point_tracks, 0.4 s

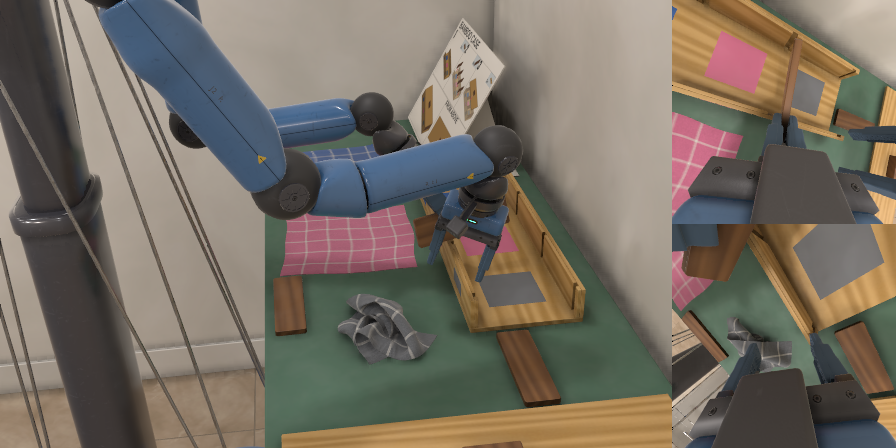R 198 64 1339, -17 76 62, 93 34 -17, 71. L 196 -21 1469, 60 75 27, 18 20 -96, 9. Base. Camera 825, -7 -88 -47
0: (476.4, 204.9, 1.265)
1: (429.9, 252.5, 1.347)
2: (482.9, 271.7, 1.332)
10: (405.5, 159.5, 1.437)
11: (446.8, 212.7, 1.455)
12: (441.8, 209.7, 1.483)
base: (0.000, 0.000, 0.000)

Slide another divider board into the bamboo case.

0: (497.9, 221.7, 1.238)
1: (458.0, 283.0, 1.305)
2: (515.7, 288.5, 1.299)
10: (445.9, 157.7, 1.426)
11: (480.4, 210.7, 1.466)
12: (477.7, 206.0, 1.484)
